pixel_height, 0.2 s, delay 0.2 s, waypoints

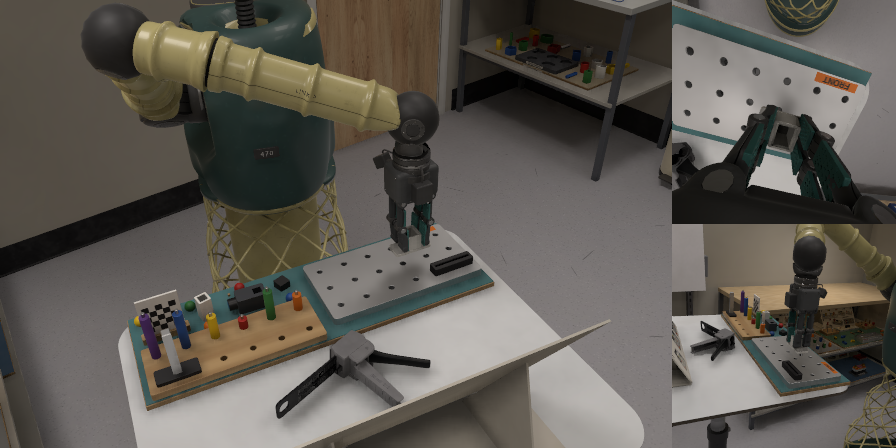R 96 687 907, 0 100 0, 92 0 40, 29. Camera 785, -3 59 81, 100 6 0

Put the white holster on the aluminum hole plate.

R414236081499499499486
